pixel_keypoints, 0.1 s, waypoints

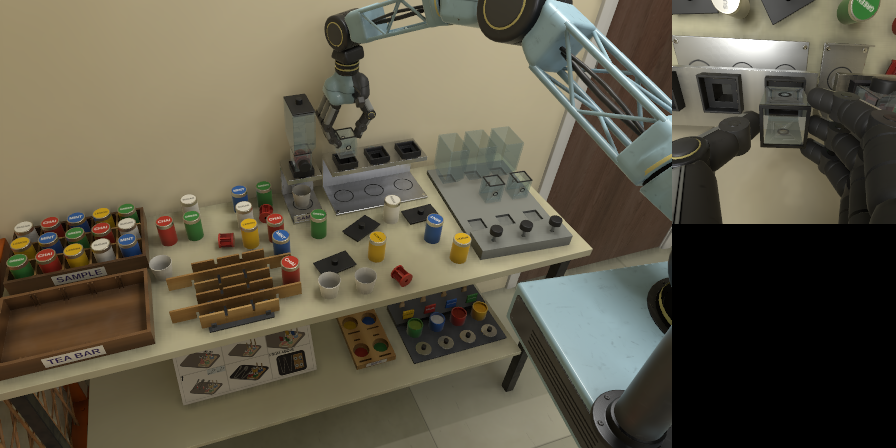R 26 -245 1390, 0 74 67, -95 20 -22, 43, tips 0 -34 176, 30 31 178, 0 33 178, -30 30 177. Base. Camera 962, 1 -75 -66

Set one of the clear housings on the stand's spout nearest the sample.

R509302501517362500500365502t500509498i500496499m500492498r500496499 B500500500
